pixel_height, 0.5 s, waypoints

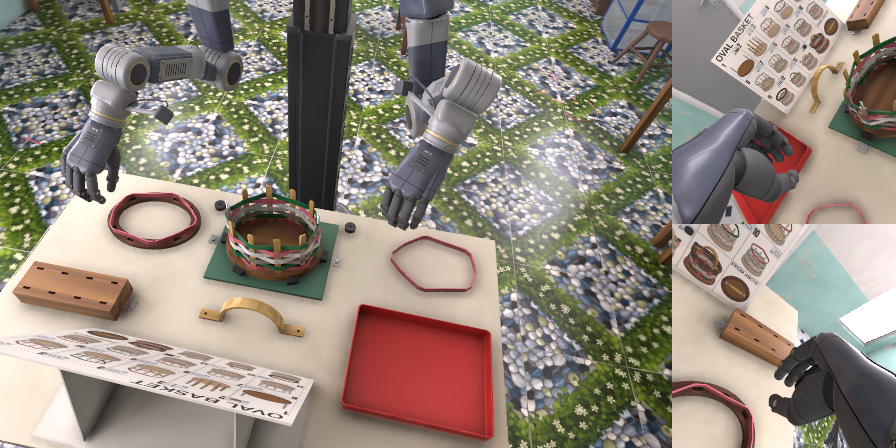R -399 668 601, -14 99 -4, -37 -9 -93, 17, tips 15 30 125, 21 63 126, 4 63 125, -13 64 122, -27 65 109. L 154 596 526, 0 100 0, 64 0 77, 17, tips 15 -31 124, 21 -63 126, 4 -63 125, -13 -64 121, -27 -66 109. Base. Camera 813, 6 77 63, 100 -7 0

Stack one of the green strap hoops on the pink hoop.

R150194176504482502499t500501499i500500500r500500500l499499500 L397209217500500500499t500500500i501500500m500501500r500500500l500500499 B500500500
